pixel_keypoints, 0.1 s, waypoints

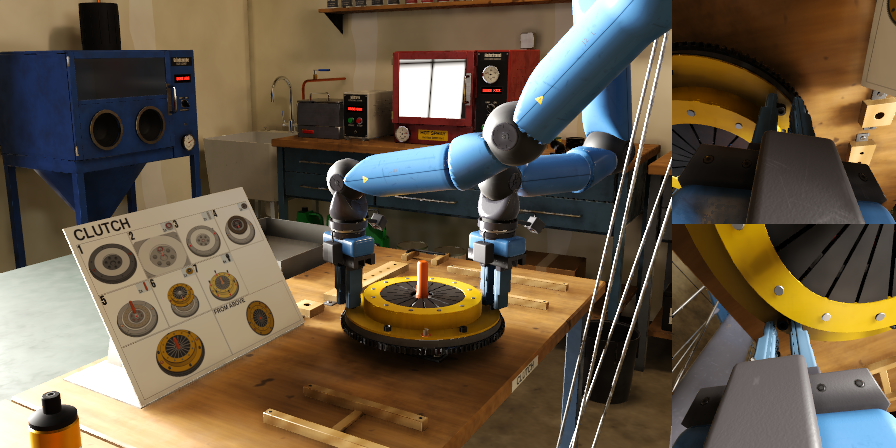R 292 139 1325, 1 97 22, -60 -17 78, 18. L 23 138 1333, 1 97 23, -60 -18 78, 18. Base. Camera 1343, -1 -97 -23

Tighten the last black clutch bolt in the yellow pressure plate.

R658516501666613504646607498 L512517499504608496521614501 B500500500
